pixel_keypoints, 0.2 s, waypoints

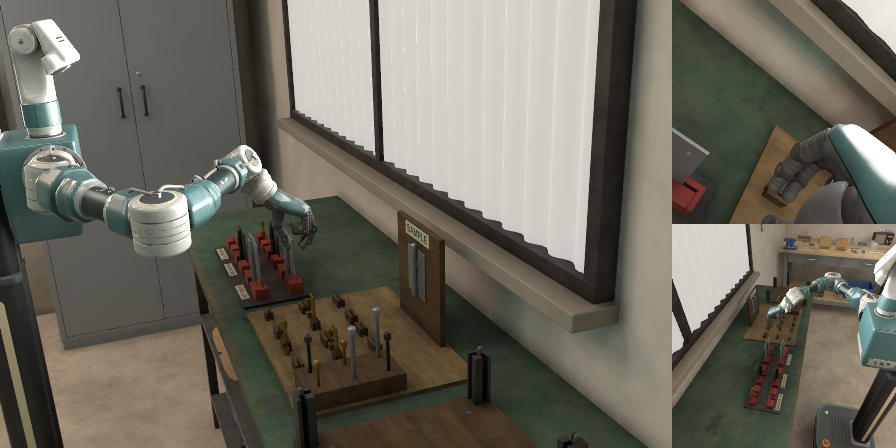R -92 43 1601, 8 94 32, 95 -17 27, 17, tips 15 31 125, 24 62 125, 7 63 125, -10 41 66, -22 39 59. Base. Camera 1490, -6 -94 -33

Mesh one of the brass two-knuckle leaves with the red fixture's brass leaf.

R460467469457547470471544469t500500500i500500500m500500500r500499501l500499500 B500500500
